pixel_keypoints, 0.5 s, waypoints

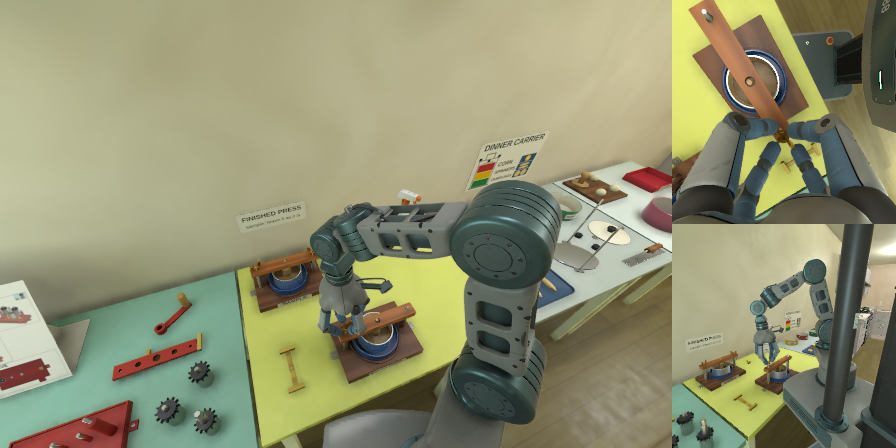R 27 243 667, 12 82 56, -81 40 -43, 32, tips 0 -24 157, 18 0 155, 0 27 158, -20 0 155. Base. Camera 1521, 0 -74 -68

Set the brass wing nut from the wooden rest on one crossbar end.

R505598509515641504503654513t500504498i500500500m500493497r500500500 B500500500
